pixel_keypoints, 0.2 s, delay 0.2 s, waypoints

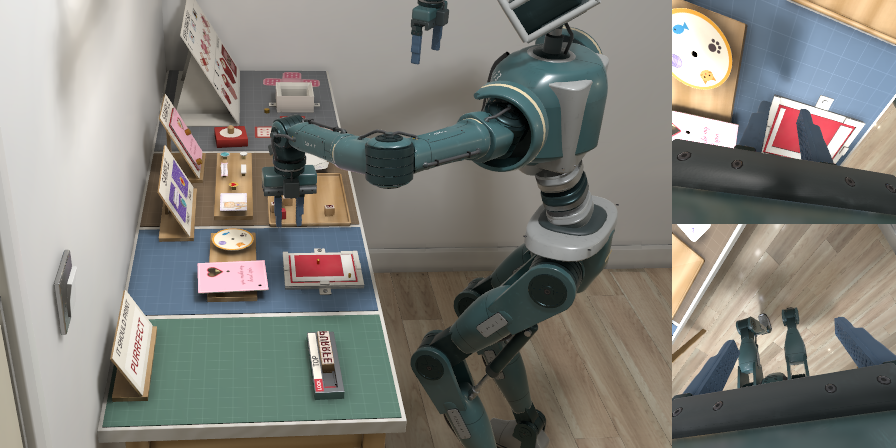R 224 -428 2246, -4 86 51, 49 -43 76, 110. L -102 -9 1944, -4 86 51, 98 -6 17, 32. Base. Camera 1069, 4 -86 -51

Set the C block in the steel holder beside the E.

R593172500577254500599232500 L444387547455459545432460546 B500500500
